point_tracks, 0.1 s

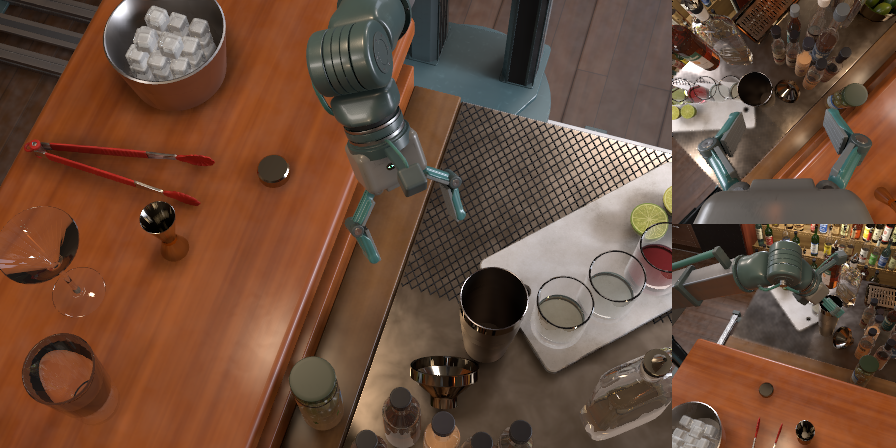R 91 15 1094, 33 81 49, -89 44 -12, 96. Base. Camera 1296, -8 -43 -90
0: (381.9, 147.1, 1.036)
1: (459.3, 213.9, 1.101)
2: (369.5, 259.1, 1.087)
base: (0.000, 0.000, 0.000)

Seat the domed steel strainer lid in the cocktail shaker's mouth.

0: (383.6, 145.9, 1.048)
1: (458.1, 218.0, 1.110)
2: (366.1, 257.1, 1.097)
